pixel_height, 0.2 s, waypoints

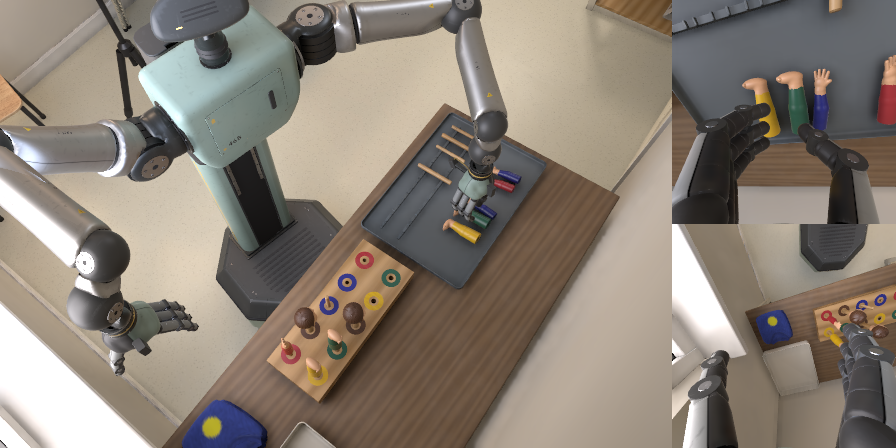R -403 992 250, 0 100 0, 77 0 64, 126, tips 0 -75 145, 23 74 147, 0 74 147, -23 74 147. L 288 1363 704, 1 99 -15, 80 8 60, 32, tips 0 25 145, 23 -24 146, 0 -24 146, -23 -24 147. Base. Camera 1454, -6 90 44, 100 6 0

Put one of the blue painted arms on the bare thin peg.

R152341463500500500500i500500500m500500500r500500500 L479201072501486500499t500500500i500501500m500500500r500500500 B500500500
